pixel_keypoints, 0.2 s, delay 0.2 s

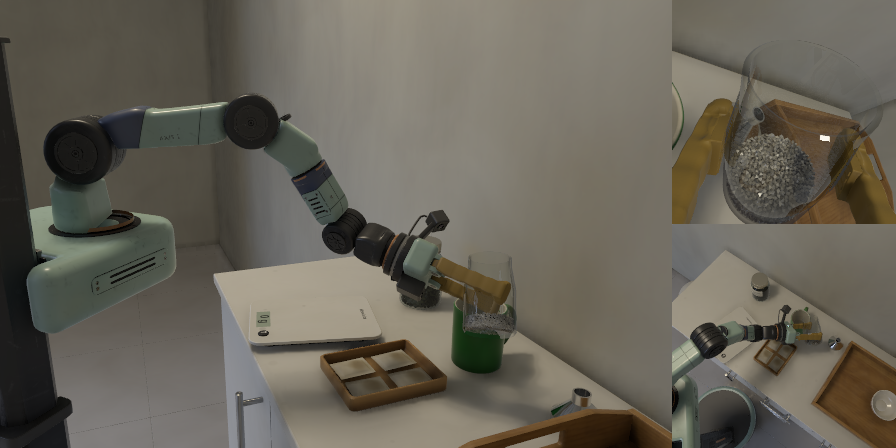R 209 99 735, 88 39 -28, -13 -36 -92, 67. Camera 439, 1 -96 -27

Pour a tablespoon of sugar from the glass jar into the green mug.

R575548509652611505663578522
